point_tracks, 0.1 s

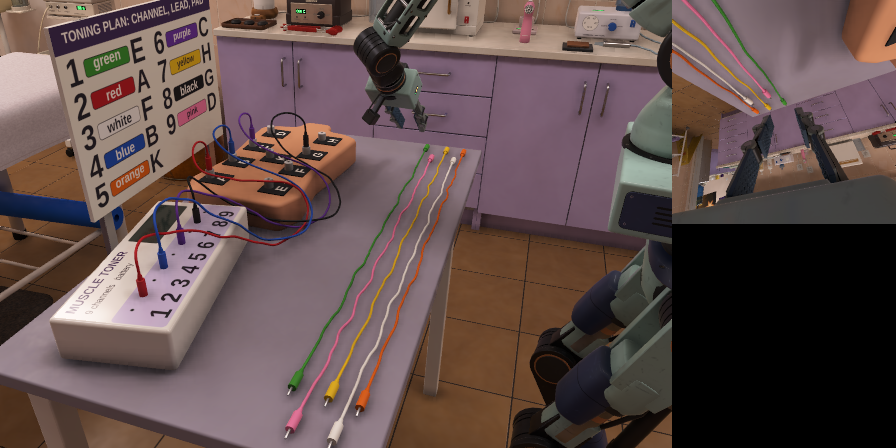R 167 -230 1293, 33 29 90, -89 -22 40, 40. Base. Camera 549, -1 -87 -49
0: (396.7, 94.1, 1.185)
1: (422.1, 122.3, 1.281)
2: (396.8, 118.4, 1.305)
base: (0.000, 0.000, 0.000)

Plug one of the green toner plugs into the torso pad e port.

0: (407.5, 112.2, 1.219)
1: (429.5, 132.9, 1.322)
2: (404.0, 129.6, 1.341)
